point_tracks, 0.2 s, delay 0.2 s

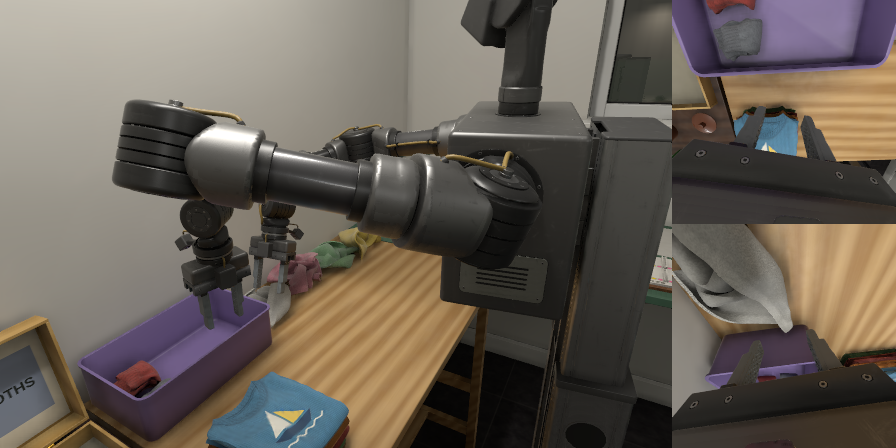R -169 156 1114, -11 99 6, 90 13 -43, 61. L -212 172 833, 4 93 37, 75 -27 60, 51. Base. Camera 662, -4 -93 -37
0: (272.8, 237.8, 1.106)
1: (254.9, 281.9, 1.131)
2: (281.5, 287.9, 1.096)
10: (214.0, 257.1, 0.789)
11: (239.4, 306.8, 0.855)
12: (205.7, 321.7, 0.812)
base: (0.000, 0.000, 0.000)

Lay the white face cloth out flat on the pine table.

0: (273.7, 243.4, 1.110)
1: (255.2, 287.4, 1.131)
2: (280.5, 293.5, 1.096)
10: (214.0, 257.0, 0.789)
11: (239.4, 306.8, 0.855)
12: (205.8, 321.7, 0.812)
